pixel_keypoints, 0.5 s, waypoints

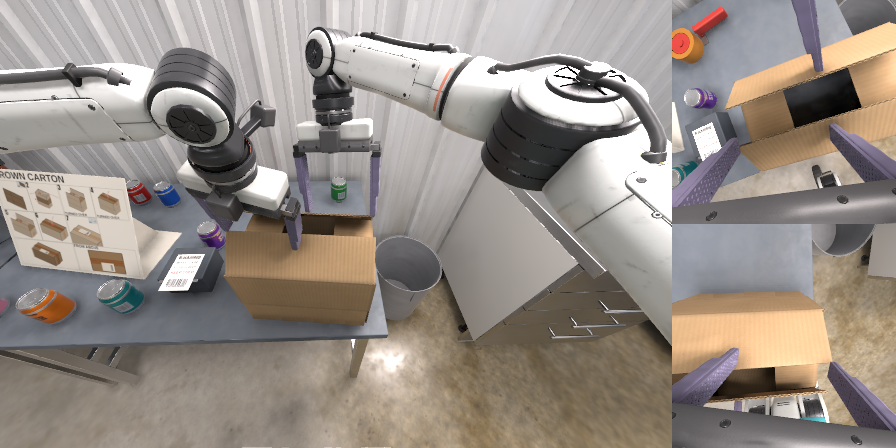R 8 -36 473, 7 86 51, 97 7 -24, 128. L -142 16 424, -7 49 87, 97 25 -6, 128. Base. Head 0 46. Camera 1365, 0 -70 -72

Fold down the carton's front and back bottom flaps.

R501417574473500529538491596 L410486594461532598389529548 B500500500
